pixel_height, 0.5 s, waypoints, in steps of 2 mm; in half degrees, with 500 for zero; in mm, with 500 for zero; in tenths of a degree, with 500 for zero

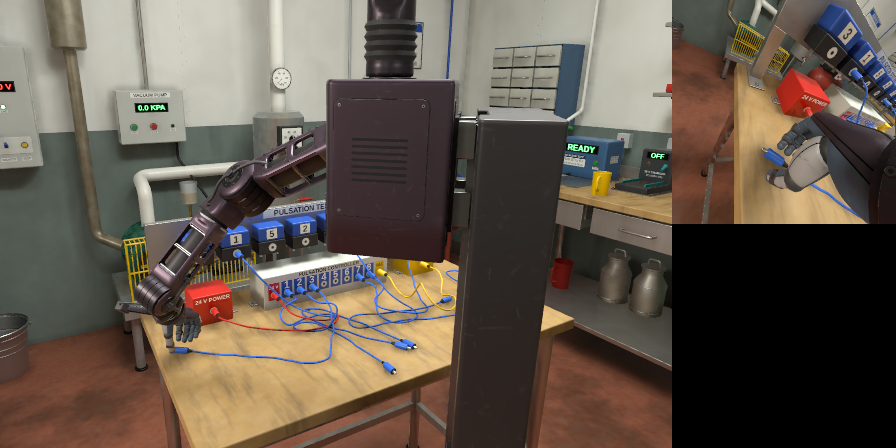R -351 556 954, -9 99 8, 15 -7 99, 28, tips 13 19 105, 17 60 106, 3 60 105, -10 60 102, -23 62 91. Base. Camera 1414, 0 28 96, 100 0 0

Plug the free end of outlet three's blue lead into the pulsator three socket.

R182348416499502498499t499500500m500501500r500500500l499500501 B500500500
